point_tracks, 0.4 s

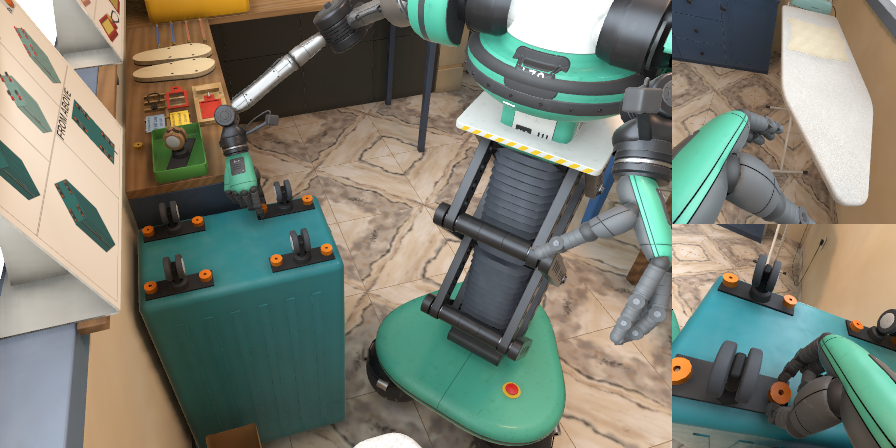R -177 -41 1279, 27 70 66, 5 68 -73, 14, tips 16 27 125, 16 68 126, 7 44 67, -9 40 59, -21 40 54. L 268 72 588, -66 68 32, -51 -71 48, 96, tips 15 12 123, 21 -106 124, 4 -106 125, -13 -107 122, -28 -104 102. Base. Camera 1568, -2 -73 -68
0: (241.3, 167.2, 1.200)
1: (260.9, 201.2, 1.292)
2: (260.2, 210.5, 1.267)
3: (0.016, 0.027, 0.125)
4: (0.016, 0.068, 0.126)
5: (0.007, 0.044, 0.067)
6: (-0.009, 0.040, 0.059)
7: (-0.021, 0.040, 0.054)
10: (674.3, 213.7, 0.550)
11: (543.2, 250.1, 0.615)
12: (620.8, 332.3, 0.560)
13: (0.015, 0.012, 0.123)
14: (0.021, -0.106, 0.124)
15: (0.004, -0.106, 0.125)
16: (-0.013, -0.107, 0.122)
17: (-0.028, -0.104, 0.102)
base: (0.000, 0.000, 0.000)

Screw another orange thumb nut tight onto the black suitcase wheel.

0: (246.7, 173.6, 1.181)
1: (254.9, 202.7, 1.287)
2: (267.6, 208.3, 1.271)
3: (0.015, 0.024, 0.125)
4: (0.016, 0.070, 0.126)
5: (0.007, 0.044, 0.071)
6: (-0.009, 0.040, 0.063)
7: (-0.021, 0.040, 0.058)
10: (674.5, 214.4, 0.550)
11: (543.5, 250.6, 0.616)
12: (620.9, 332.8, 0.560)
